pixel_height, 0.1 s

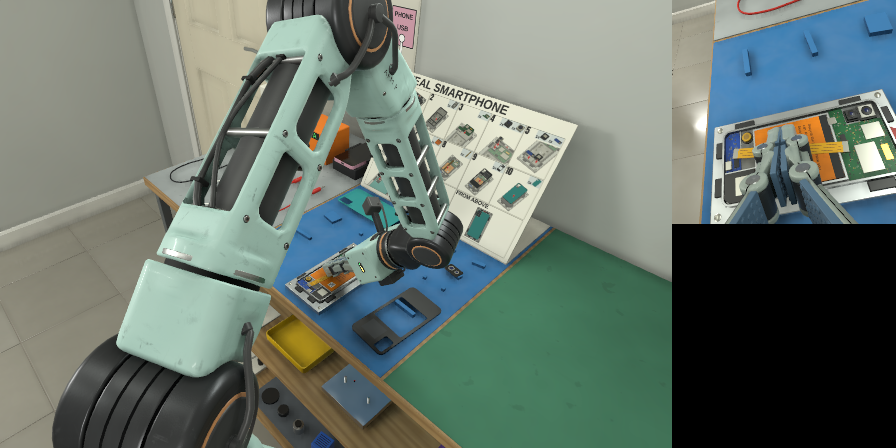R -4 609 672, -53 67 52, 71 1 71, 0. Base. Camera 647, 0 60 80, 100 0 0

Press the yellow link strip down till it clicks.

R332265042500501499540 B500500500
